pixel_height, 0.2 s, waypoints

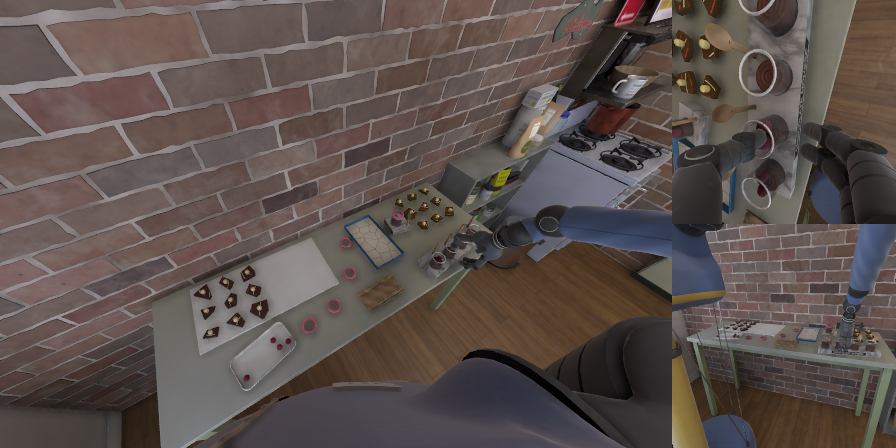R 504 812 537, -24 92 32, 54 40 -74, 45, tips 0 -35 177, 15 33 178, -15 33 178. Base. Camera 882, 0 76 65, 100 1 0

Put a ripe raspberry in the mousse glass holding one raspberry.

R460250089498500499499t500501500i500500500m500500500 B500500500
